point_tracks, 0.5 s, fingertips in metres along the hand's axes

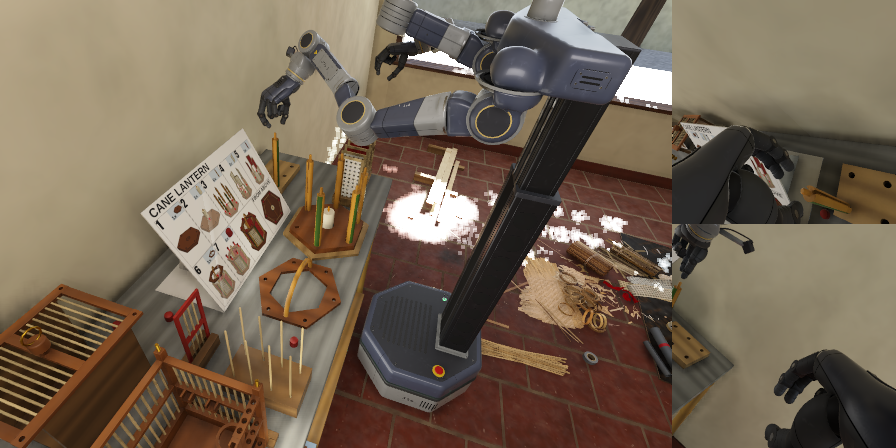R 177 -546 1272, -44 65 61, -89 -39 -23, 30, tips 15 24 124, 24 70 125, 6 69 125, -10 40 66, -21 39 60. L -185 -314 1066, -8 76 65, 88 -25 41, 32, tips 15 -23 124, 24 -71 125, 6 -70 126, -10 -40 66, -22 -39 60. Base. Camera 735, 9 -75 -65
0: (402.1, 40.8, 1.198)
1: (389.5, 76.3, 1.277)
2: (377.6, 69.5, 1.266)
3 thumb: (0.015, 0.024, 0.124)
4 index: (0.024, 0.070, 0.125)
5 middle: (0.006, 0.069, 0.125)
6 ring: (-0.010, 0.040, 0.066)
7 little: (-0.021, 0.039, 0.060)
10: (273.1, 80.0, 0.988)
11: (282.3, 119.1, 1.076)
12: (266.1, 121.3, 1.055)
13 thumb: (0.015, -0.023, 0.124)
14 index: (0.024, -0.071, 0.125)
15 middle: (0.006, -0.070, 0.126)
16 ring: (-0.010, -0.040, 0.066)
17 little: (-0.022, -0.039, 0.060)
base: (0.000, 0.000, 0.000)

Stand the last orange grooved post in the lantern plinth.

0: (402.1, 40.8, 1.197)
1: (389.6, 76.3, 1.276)
2: (377.7, 69.5, 1.265)
3 thumb: (0.014, 0.024, 0.124)
6 ring: (-0.010, 0.040, 0.065)
10: (272.8, 83.1, 0.994)
11: (281.9, 121.6, 1.083)
12: (265.8, 123.8, 1.062)
17 little: (-0.021, -0.039, 0.059)
